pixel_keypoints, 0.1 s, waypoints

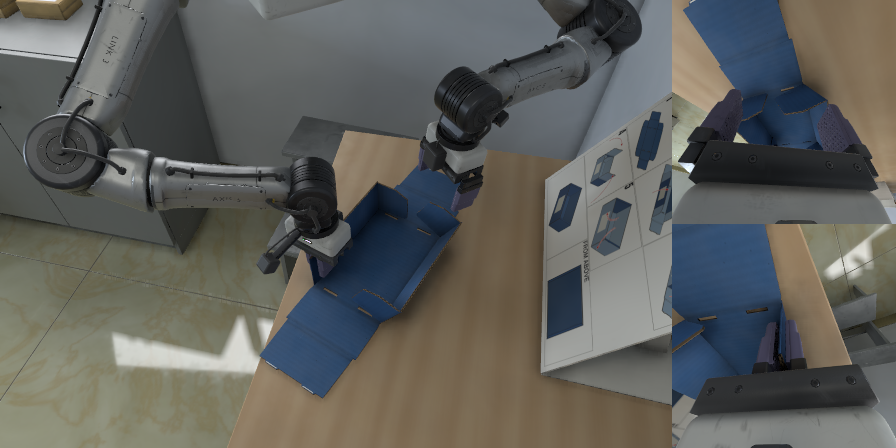R -22 66 860, 8 67 74, -81 -39 44, 8. L 188 -73 868, -2 62 79, 44 71 -55, 94. Camera 733, -4 -65 -76

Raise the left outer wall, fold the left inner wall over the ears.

R479486503491561505482553501 L622325552613440540606375548
